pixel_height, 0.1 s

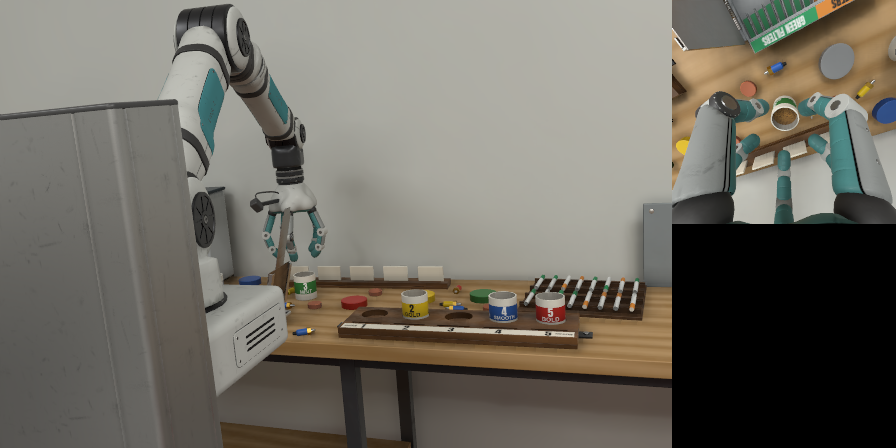R -112 317 1425, 0 100 0, 16 0 99, 66, tips 0 -41 146, 38 -12 146, 24 33 146, -24 33 146, -39 -13 146. Base. Camera 427, -2 18 98, 100 9 0

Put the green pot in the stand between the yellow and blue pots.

R297254101501500500500t500500500i500500500m500500500r500500500l500500500 B500500500
